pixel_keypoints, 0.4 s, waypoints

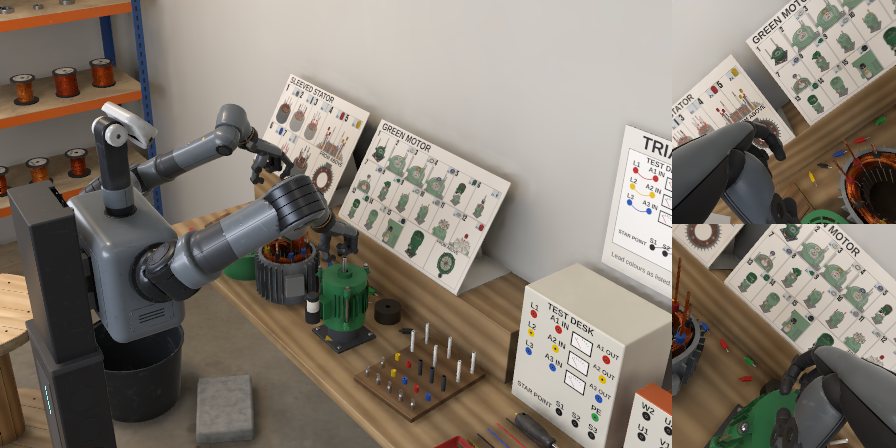R 5 87 2096, 0 89 46, 77 -30 57, 6, tips 17 31 107, 25 62 109, 6 44 75, -13 40 67. L -177 -118 2302, -1 88 48, -79 29 -54, 28, tips 17 -16 108, 27 -78 109, 6 -44 75, -13 -40 66. Base. Camera 1292, 0 -88 -48

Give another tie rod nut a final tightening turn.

R497487500496554499499547502t500500500i500499500m500500500r500500500 L433373500426438499443430501t500500500i500500500m500500500r500500500 B500500500
